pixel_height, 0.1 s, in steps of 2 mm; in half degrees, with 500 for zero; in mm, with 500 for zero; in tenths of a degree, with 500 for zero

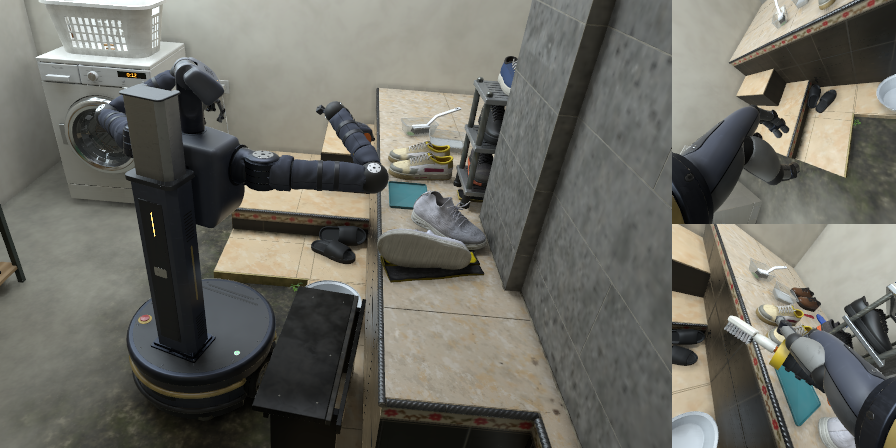R 127 730 1714, 17 98 12, 71 -20 67, 0, tips 66 96 78, 21 45 90, 5 41 84, -11 40 79, -29 45 71. L -456 728 1917, 0 100 0, -78 0 -62, 50, tips 15 -14 124, 23 -79 125, 6 -79 125, -10 -40 66, -22 -39 60. Base. Camera 1564, 3 53 85, 100 -6 0

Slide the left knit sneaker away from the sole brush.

R358148417500500500500t498499502i500498495m500500494r500500495l500500498 L211119418500500500499t500499500i500500500m500500500r500500500l500500500 B494500492
